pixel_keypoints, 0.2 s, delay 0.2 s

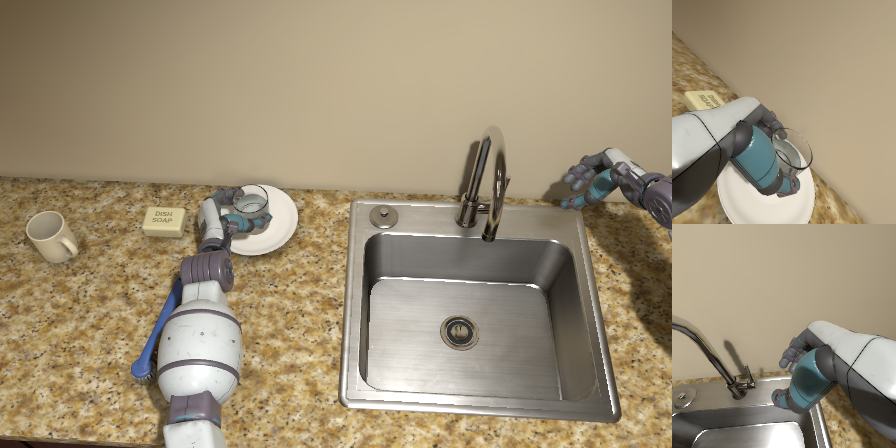R 462 -65 1251, -52 34 78, 38 -73 57, 41, tips 21 27 153, 30 88 155, 6 88 154. L -193 -38 1420, 59 -25 77, 74 53 -40, 70, tips 21 -10 153, 29 -100 155, 5 -100 154. Camera 1202, -1 -58 -81

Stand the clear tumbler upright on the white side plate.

R786412500730468498736432501t500500500i500500500m500500500 L373492500428491499398456501t500501500i500498500m500498500
